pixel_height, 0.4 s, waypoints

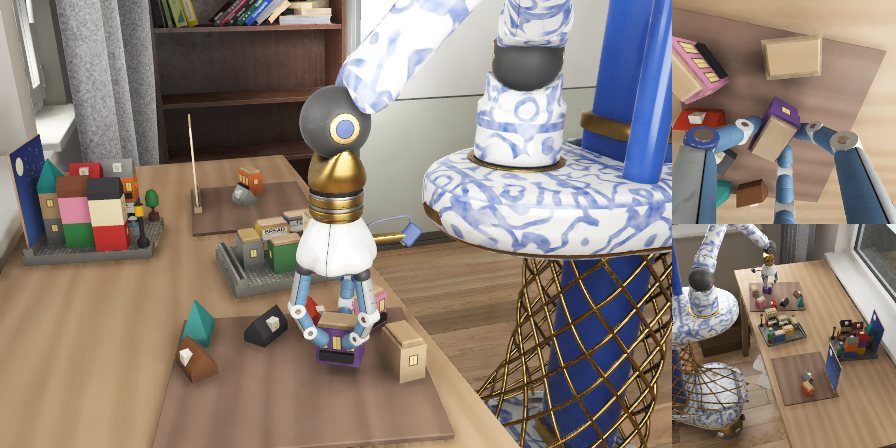R -1 376 599, 0 100 0, -25 0 -97, 32, tips 0 -35 146, 16 10 146, -16 10 146. Base. Camera 447, 0 37 93, 100 1 0

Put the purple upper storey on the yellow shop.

R310223168501478500485t500513496i496491497m503491497 B500500500
